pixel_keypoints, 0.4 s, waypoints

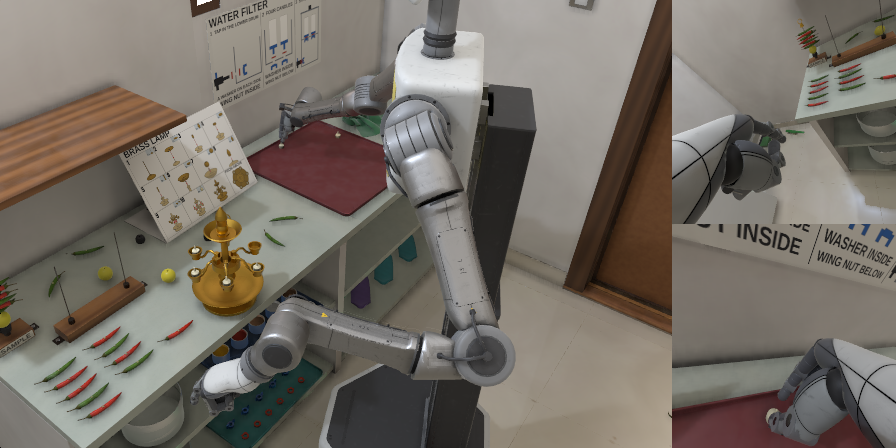R -201 -325 2334, -32 81 50, -26 -58 77, 8, tips 16 33 134, 17 67 135, 7 47 80, -11 43 71. L -202 347 1174, -3 80 60, 100 4 0, 0, tips 27 -85 102, 31 -119 131, 6 -43 70, -11 -41 64. Base. Camera 1189, 2 -80 -60

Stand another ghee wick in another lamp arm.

R455332505446377506445373503t501507500i500496500m500500499r500500500 L387710500398773500387773500t500501501i500501500m501500499r500500501 B500500500
